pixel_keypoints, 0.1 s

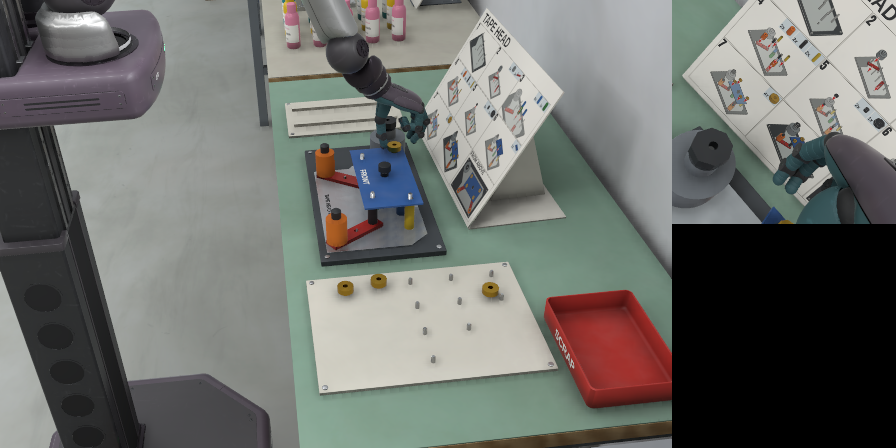R 127 -172 1550, 4 82 57, 93 -24 29, 46, tips 12 12 125, 24 73 125, 6 74 126, -10 40 66, -21 39 60. Base. Camera 845, -3 -82 -57

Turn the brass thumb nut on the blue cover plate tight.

R556290497542377498569368497t505507500i500500500m500500500r500500499l500500500
